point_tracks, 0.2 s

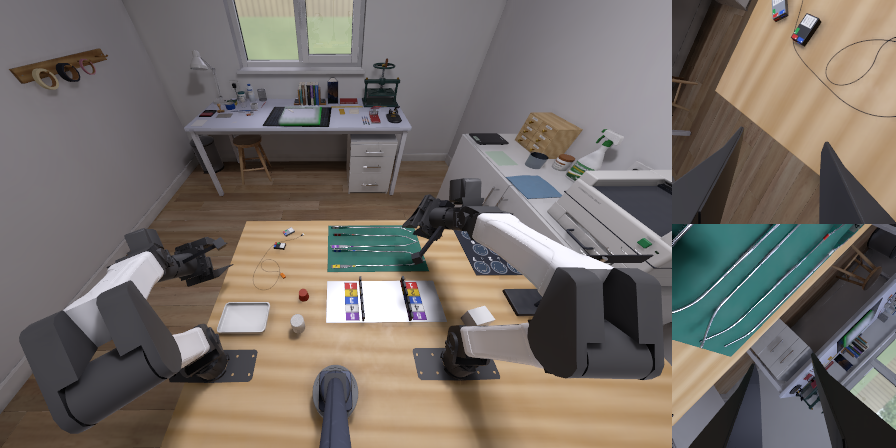R 232 17 697, -29 -5 96, -82 -50 -28, 44. L -327 92 669, 24 0 97, 30 95 -8, 64. Camera 1517, 0 -70 -72
0: (437.4, 232.0, 0.582)
1: (416.8, 233.5, 0.706)
2: (401.8, 223.4, 0.688)
10: (190.7, 260.1, 0.552)
11: (229.1, 267.4, 0.666)
12: (221.6, 240.3, 0.672)

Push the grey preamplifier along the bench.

0: (430.7, 222.5, 0.588)
1: (409.5, 230.0, 0.709)
2: (395.1, 218.1, 0.693)
10: (196.9, 250.4, 0.566)
11: (230.2, 263.4, 0.677)
12: (226.9, 236.1, 0.689)
